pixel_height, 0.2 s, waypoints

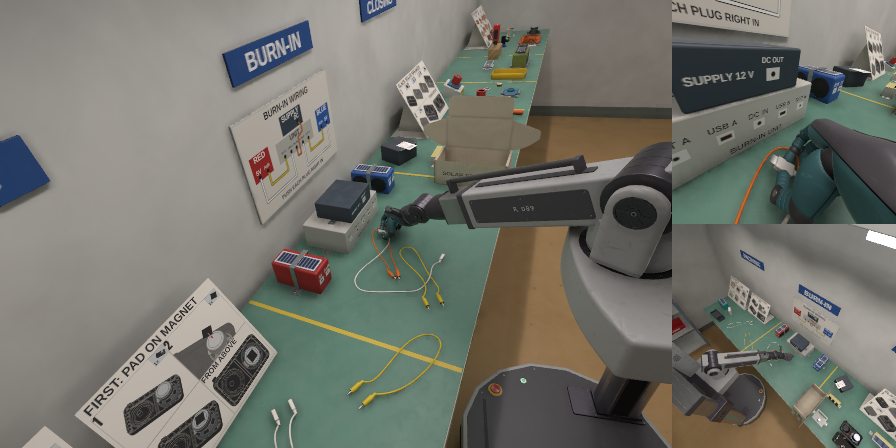R 40 779 997, -54 84 -2, -4 0 100, 0, tips 17 35 104, 18 60 105, 7 33 70, -8 29 63, -17 31 56. Base. Camera 785, -9 58 81, 99 15 0

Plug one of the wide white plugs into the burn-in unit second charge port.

R380234003500500500501t502508496i502490494m500500500r500500499l501500502
